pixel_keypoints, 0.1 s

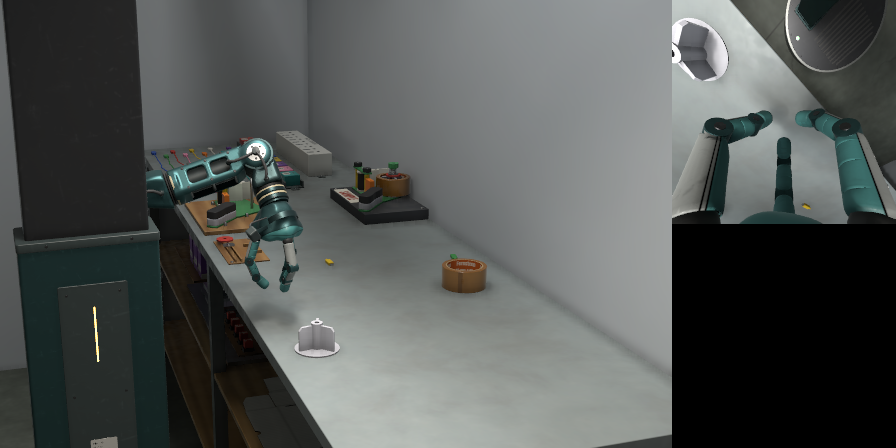R -114 111 1952, 0 96 28, -56 -23 79, 33, tips 0 -25 152, 21 12 152, -22 13 152. Base. Camera 1526, 0 -96 -27

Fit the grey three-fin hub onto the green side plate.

R457507471465605469453591474t500500500i500500500m500500500 B500500500
